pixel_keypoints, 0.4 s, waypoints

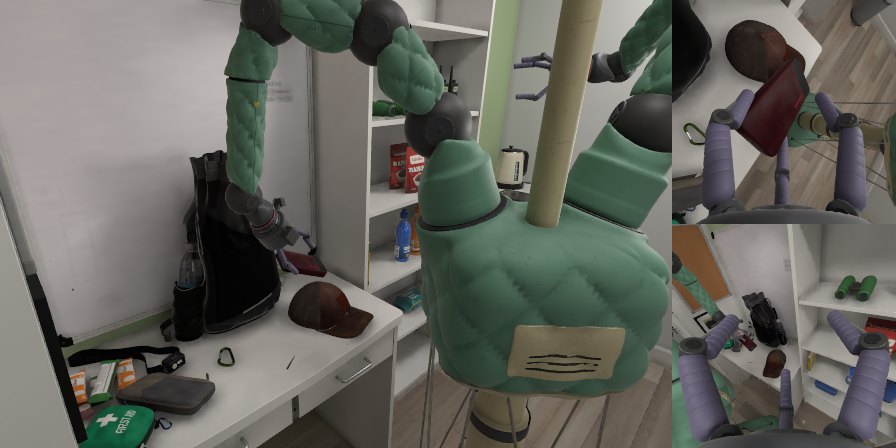R 494 -408 1058, -97 -1 24, 18 -68 71, 102. L -100 82 992, 39 58 72, 82 -57 2, 77. Camera 706, 0 -94 -34

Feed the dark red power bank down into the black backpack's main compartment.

R727271500682292497675262502 L439422468463474469440483468
